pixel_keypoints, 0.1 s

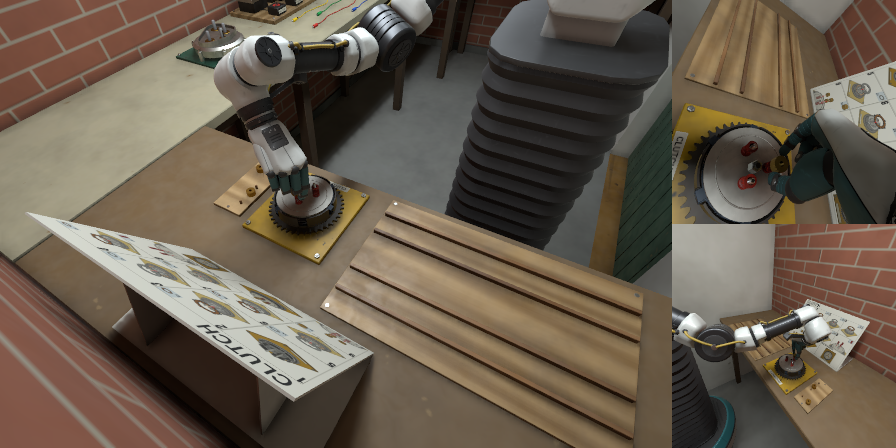R -79 -69 682, 6 65 76, 58 60 -55, 12, tips 15 28 125, 15 66 125, 7 44 72, -10 41 64, -22 40 58. Base. Camera 558, -6 -64 -76

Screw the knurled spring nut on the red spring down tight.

R449370497453439498465452498t500499500i500500500m500500501r500500502l501500502
